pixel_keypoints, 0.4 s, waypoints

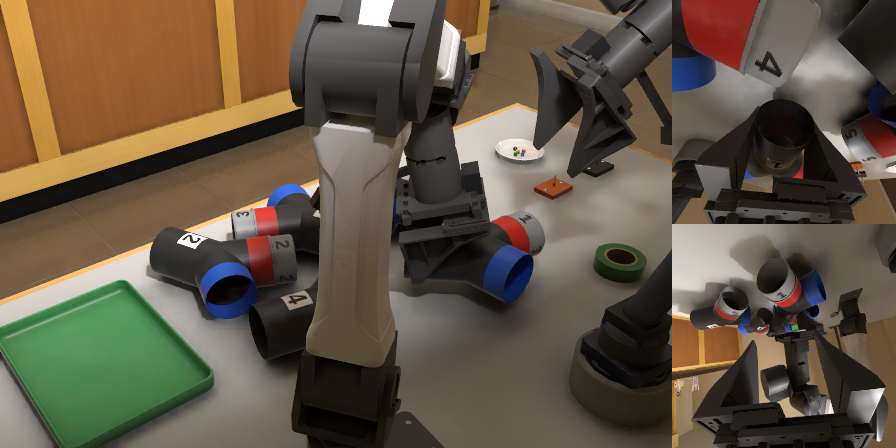R 264 -83 862, -71 69 18, 27 49 -83, 75. L 97 44 885, 25 82 51, 9 -54 84, 61. Camera 545, 0 -85 -53

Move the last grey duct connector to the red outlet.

R799286500 L557449513578545508579597519
